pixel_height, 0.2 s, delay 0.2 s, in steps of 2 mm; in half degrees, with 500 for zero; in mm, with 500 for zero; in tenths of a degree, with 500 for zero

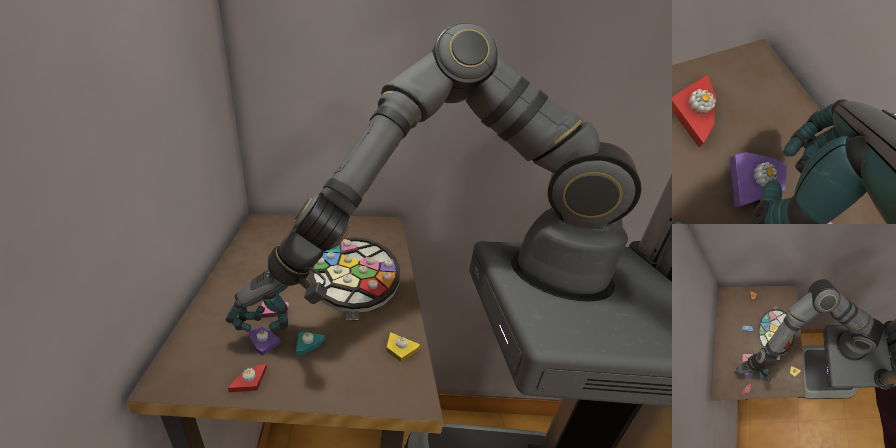R -128 415 418, 0 100 0, -100 0 -3, 17, tips 14 19 91, 14 59 91, 5 37 62. Base. Camera 1289, -1 47 88, 100 1 0

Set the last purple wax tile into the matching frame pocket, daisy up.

R261336430500500500491t501505500i501492500m500500499 B500500500
